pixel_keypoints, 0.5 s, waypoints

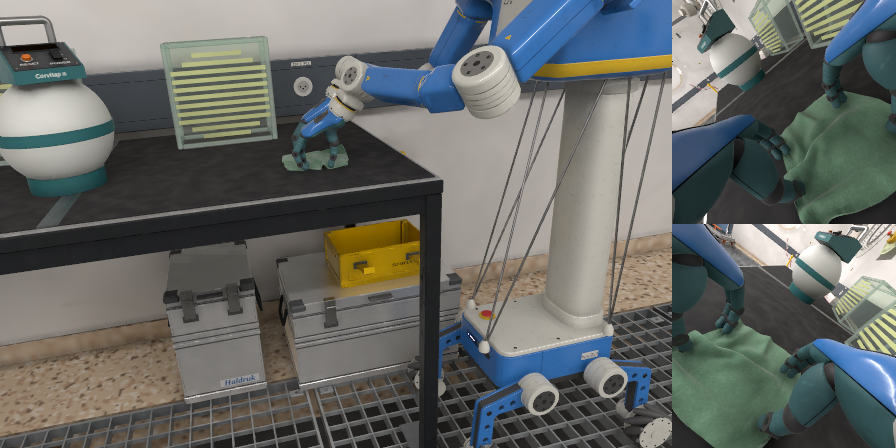R -50 -197 1370, 5 97 25, -100 7 -7, 67, tips 15 7 124, 21 87 126, 4 90 126. L -42 -148 1249, 3 87 50, 100 -5 1, 45, tips 15 -18 124, 21 -77 126, 4 -79 125. Base. Camera 1172, -6 -93 -37

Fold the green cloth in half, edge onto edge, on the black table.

R480321501503388502463392501t500491500i500509500m500511499 L482337501505408501464411501t500523499i500486500m500482499
